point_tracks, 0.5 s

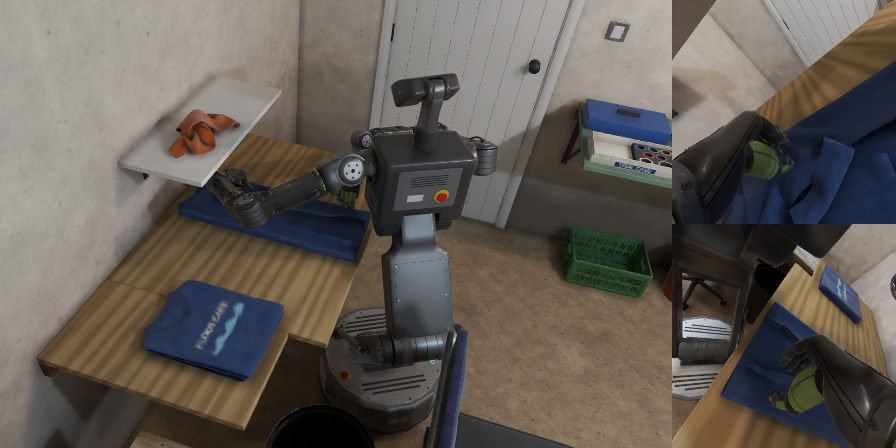R 64 -85 2012, -2 69 72, -35 67 -65, 41, tips 15 19 125, 21 75 125, 4 75 126, -12 75 122, -28 77 109. L -358 -130 2109, 2 50 87, -26 84 -48, 6, tips 15 -37 125, 21 -57 125, 4 -57 125, -12 -58 122, -27 -60 110. Base. Camera 1327, 7 -76 -65
0: (354.2, 174.6, 1.925)
1: (355.4, 194.3, 2.032)
2: (349.9, 205.1, 1.992)
3: (0.015, 0.019, 0.125)
4: (0.021, 0.075, 0.125)
5: (0.004, 0.075, 0.126)
6: (-0.012, 0.075, 0.122)
7: (-0.028, 0.077, 0.109)
10: (235.3, 170.5, 2.005)
11: (239.7, 191.6, 2.103)
12: (242.0, 186.1, 2.115)
13: (0.015, -0.037, 0.125)
14: (0.021, -0.057, 0.125)
15: (0.004, -0.057, 0.125)
16: (-0.012, -0.058, 0.122)
17: (-0.027, -0.060, 0.110)
base: (0.000, 0.000, 0.000)

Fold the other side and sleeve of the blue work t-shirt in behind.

0: (354.2, 174.7, 1.925)
1: (355.4, 194.3, 2.032)
2: (349.9, 205.1, 1.992)
5: (0.004, 0.074, 0.126)
6: (-0.013, 0.074, 0.121)
10: (234.9, 174.4, 1.988)
11: (239.3, 195.6, 2.086)
12: (241.7, 189.8, 2.098)
13: (0.015, -0.036, 0.124)
14: (0.021, -0.058, 0.125)
15: (0.004, -0.058, 0.125)
17: (-0.027, -0.061, 0.110)
